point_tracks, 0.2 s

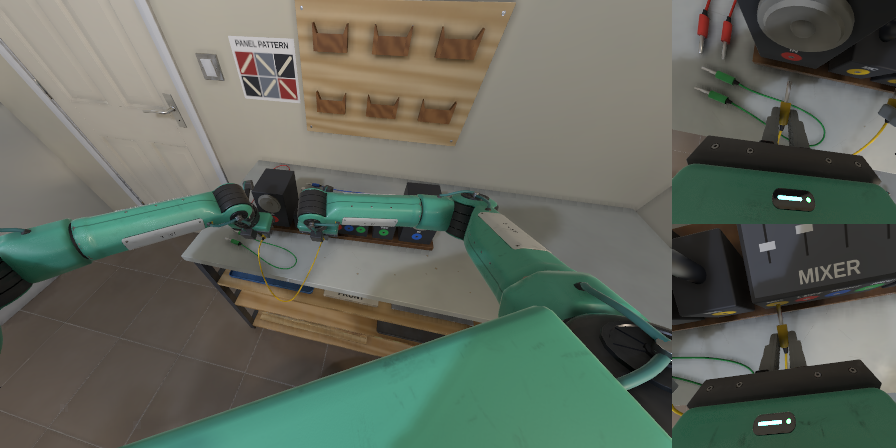R -43 39 730, 6 38 92, 99 11 -11, 14. L -228 31 711, 5 38 92, 99 10 -10, 14. Base. Camera 635, 0 -67 -75
0: (316.9, 220.7, 0.619)
1: (316.8, 234.4, 0.732)
2: (326.9, 235.6, 0.728)
10: (247.5, 217.5, 0.600)
11: (268.2, 233.2, 0.709)
12: (258.1, 232.1, 0.713)
base: (0.000, 0.000, 0.000)

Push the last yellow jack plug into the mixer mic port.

0: (317.3, 219.4, 0.622)
1: (319.1, 233.4, 0.734)
2: (325.1, 234.1, 0.732)
10: (247.4, 217.5, 0.600)
11: (266.1, 233.0, 0.710)
12: (260.1, 232.3, 0.712)
